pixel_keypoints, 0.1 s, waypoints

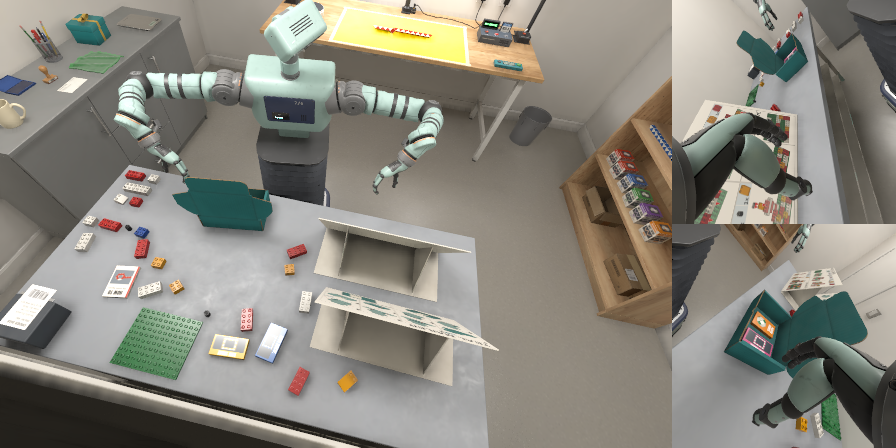R -543 -168 1026, -14 67 73, 91 38 -18, 71, tips 13 -3 104, 17 81 105, 3 81 105. L 174 -129 1069, -3 67 74, 92 -28 29, 60, tips 13 -3 105, 17 -76 105, 4 -76 105. Base. Camera 1741, 7 -57 -82

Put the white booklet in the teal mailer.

R329382502327419502350434501i500500500m500500500 L551402496554440495537448499t499499500i500499499m500501500 B511481505
